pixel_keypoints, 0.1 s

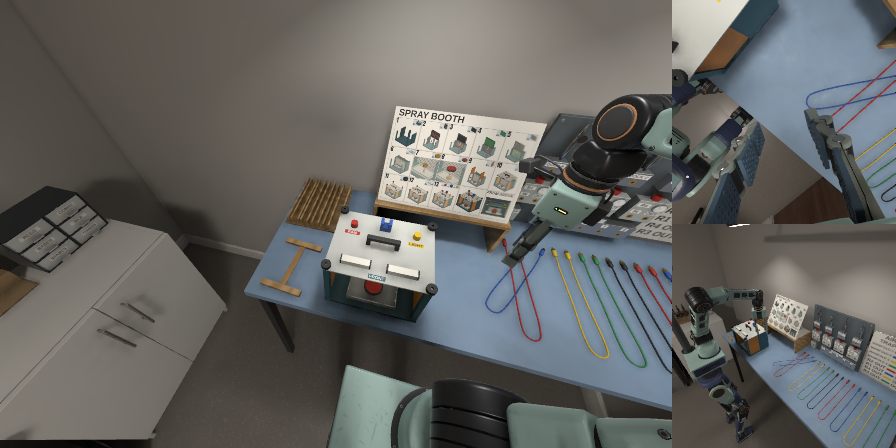R 392 55 523, 0 66 75, 72 -51 46, 51. Base. Head 15 49. Camera 731, 0 -66 -75

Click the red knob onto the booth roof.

done
